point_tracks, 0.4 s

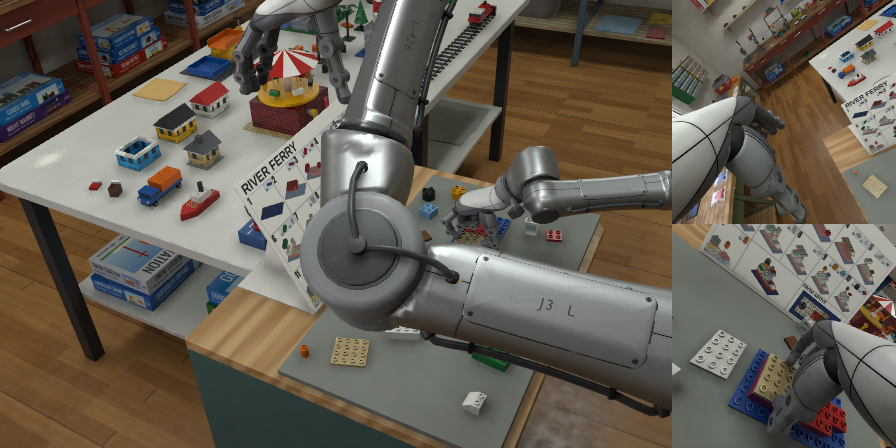R 283 39 1433, 4 79 61, -86 -28 42, 29, tips 15 20 119, 17 82 121, 7 48 68, -11 47 60. L -42 -170 823, 6 80 60, 90 21 -37, 104, tips 9 10 133, 25 -112 135, 6 -113 135, -11 -113 131. Base. Camera 957, -6 -80 -60
0: (474.0, 195.2, 1.360)
1: (480.0, 245.1, 1.423)
2: (458.3, 238.3, 1.444)
3: (0.015, 0.020, 0.119)
4: (0.017, 0.082, 0.121)
5: (0.007, 0.048, 0.068)
6: (-0.011, 0.047, 0.060)
10: (290.1, -16.6, 0.751)
11: (346.9, 89.9, 0.800)
12: (256.5, 76.6, 0.846)
13: (0.009, 0.010, 0.133)
14: (0.025, -0.112, 0.135)
15: (0.006, -0.113, 0.135)
16: (-0.011, -0.113, 0.131)
base: (0.000, 0.000, 0.000)

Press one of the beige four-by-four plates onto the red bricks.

0: (472.2, 193.7, 1.359)
1: (480.5, 244.0, 1.420)
2: (456.3, 236.7, 1.443)
3: (0.014, 0.015, 0.125)
4: (0.016, 0.086, 0.126)
5: (0.007, 0.047, 0.080)
6: (-0.011, 0.043, 0.071)
10: (289.5, -17.6, 0.758)
11: (345.9, 88.2, 0.807)
12: (256.3, 75.2, 0.853)
base: (0.000, 0.000, -0.001)
